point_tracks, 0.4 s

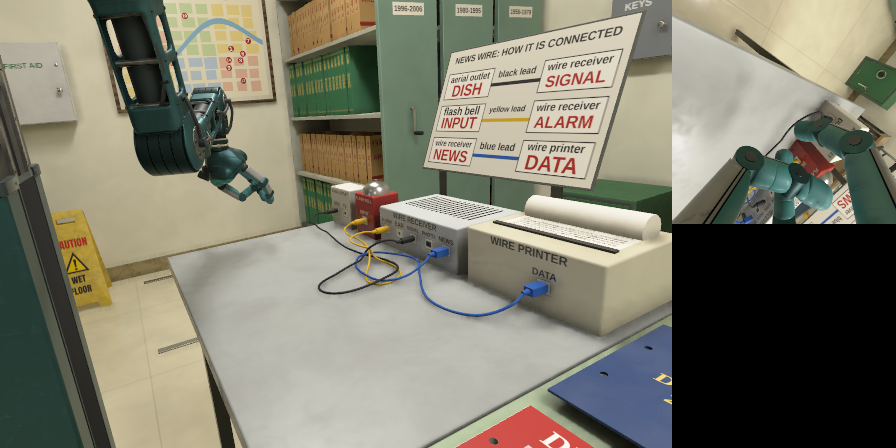R -173 -56 979, 61 64 47, 64 -75 17, 30, tips 0 30 106, 17 10 153, -17 10 153. Base. Camera 298, -8 -96 -27
0: (223.9, 163.4, 0.922)
1: (254.2, 207.2, 0.974)
2: (268.5, 191.6, 0.983)
3: (0.000, 0.030, 0.106)
4: (0.017, 0.010, 0.153)
5: (-0.017, 0.010, 0.153)
base: (0.000, 0.000, 0.000)

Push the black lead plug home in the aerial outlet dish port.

done
